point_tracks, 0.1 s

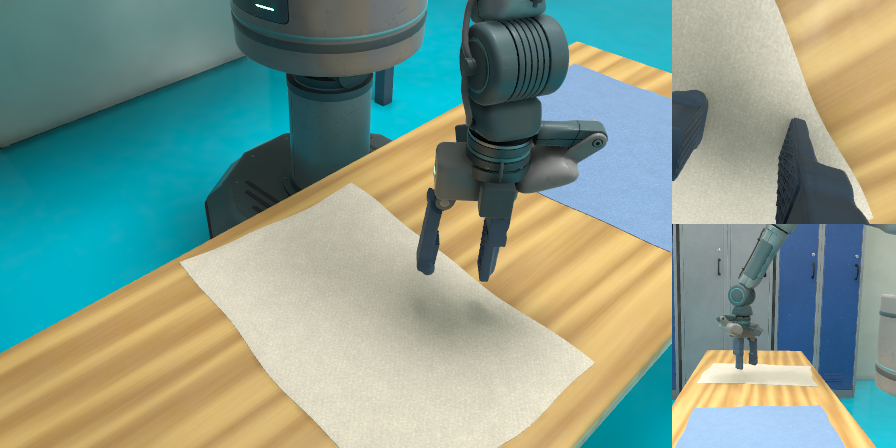R 162 46 787, 0 79 61, 100 5 -6, 50. Camera 585, 0 -78 -62
0: (492.4, 175.4, 0.713)
1: (446.8, 261.9, 0.789)
2: (509.2, 265.1, 0.784)

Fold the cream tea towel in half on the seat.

0: (541.2, 195.3, 0.686)
1: (490.2, 284.0, 0.761)
2: (555.6, 287.7, 0.755)
